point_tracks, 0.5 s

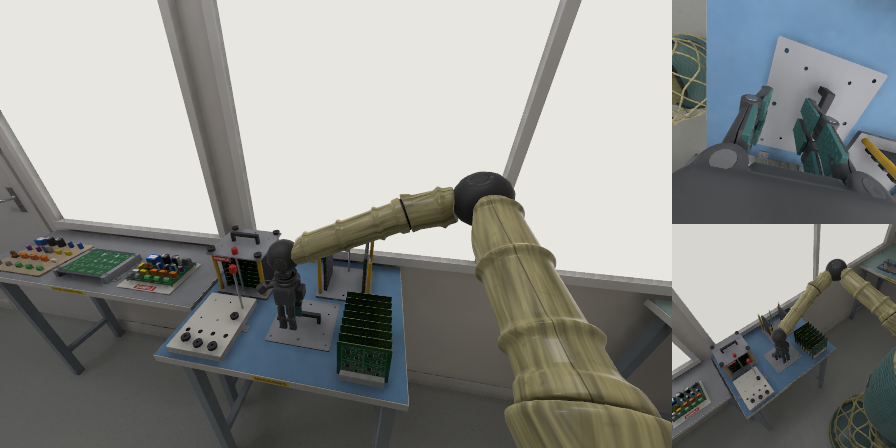R -138 286 766, 0 88 47, 18 -47 87, 40. Base. Camera 1555, 0 -88 -48
0: (286.6, 286.6, 0.709)
1: (286.8, 324.2, 0.740)
2: (293.3, 308.8, 0.792)
base: (0.000, 0.000, 0.000)

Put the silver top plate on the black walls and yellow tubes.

0: (289.2, 283.4, 0.720)
1: (289.3, 320.6, 0.751)
2: (295.6, 305.6, 0.802)
